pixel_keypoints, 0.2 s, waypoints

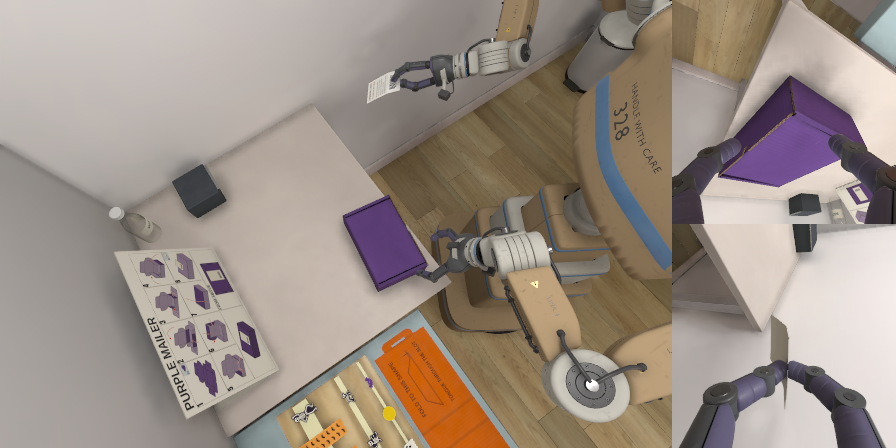R 164 -383 968, -89 4 46, -44 -34 -83, 0, tips 0 -4 145, 0 8 146. L 225 75 883, -41 11 90, -43 85 -30, 80, tips 0 49 146, 0 -48 147. Base. Camera 971, -7 -33 -94

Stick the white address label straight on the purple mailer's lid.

R607293486562316488559306481t500511494i500482491 L622544494577569496594521494t500499500i500503500 B500500500
